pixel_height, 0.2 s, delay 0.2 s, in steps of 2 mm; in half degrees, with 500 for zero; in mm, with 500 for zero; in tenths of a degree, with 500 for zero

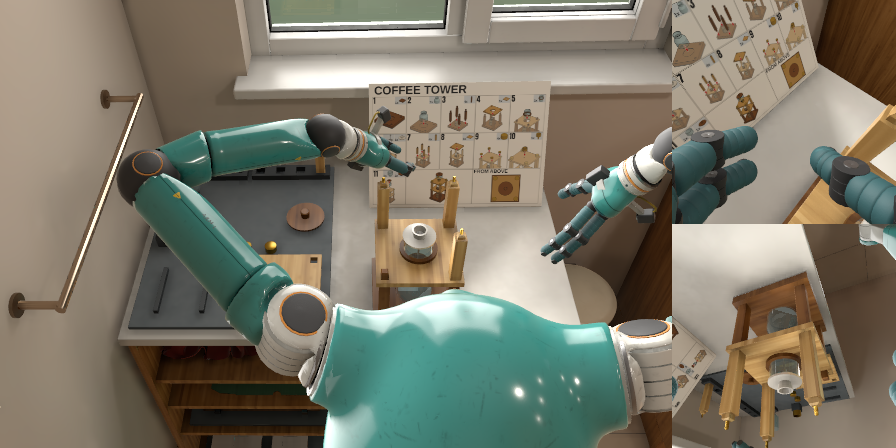R 354 838 764, -51 84 19, -35 0 -94, 126, tips 0 -75 146, 12 74 147, -12 74 147. L 96 868 964, 60 66 45, 61 -2 -79, 32, tips 0 25 145, 12 -24 146, -12 -24 147. Base. Camera 1971, -3 74 68, 100 4 0

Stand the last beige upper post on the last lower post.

R559221567 L370149533501468502499t500500500i500500500m500500500 B500500500
